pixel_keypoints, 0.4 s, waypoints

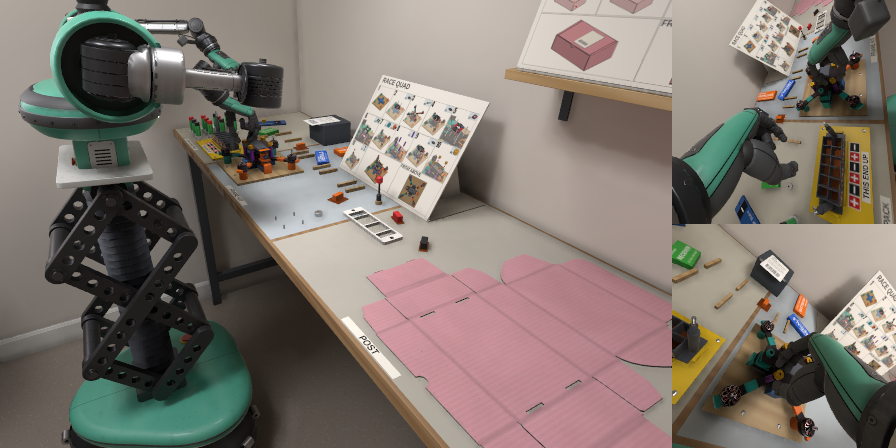R -279 -260 1351, 2 88 47, 90 -21 37, 20, tips 14 29 124, 24 64 125, 6 64 125, -10 42 59, -22 40 53. L -359 -438 1490, 1 88 47, -92 -17 35, 21, tips 15 -22 125, 16 -72 125, 6 -44 75, -10 -40 66, -21 -39 60. Base. Camera 494, -1 -88 -47

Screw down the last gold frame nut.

R403311500401373493414369506t500500500i500500500m500501501r500499506l501499505 L388247500389303499397305501t500500500i500501500m499500501r500500500l500500500 B500500500
